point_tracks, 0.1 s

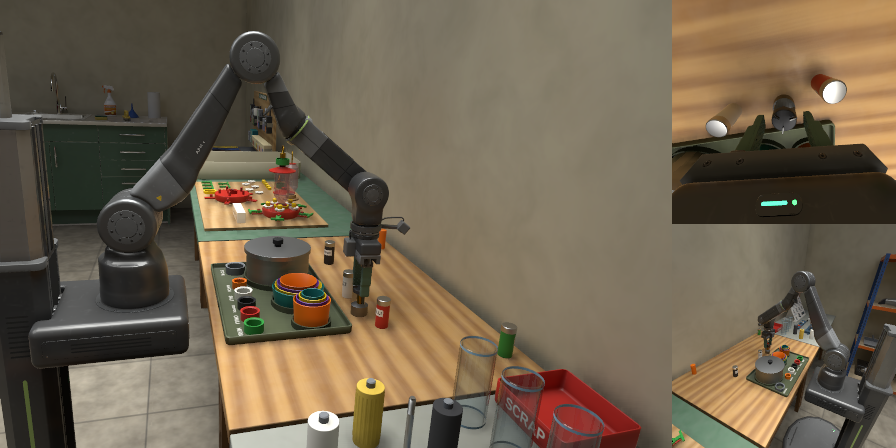R 58 143 1178, -6 96 27, 21 28 -94, 55. Base. Camera 533, 6 -96 -28
0: (364.0, 235.4, 1.145)
1: (355.8, 278.6, 1.213)
2: (364.1, 291.3, 1.143)
base: (0.000, 0.000, 0.000)

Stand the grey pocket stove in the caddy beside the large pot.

0: (363.7, 239.8, 1.148)
1: (355.6, 282.6, 1.215)
2: (363.9, 295.6, 1.146)
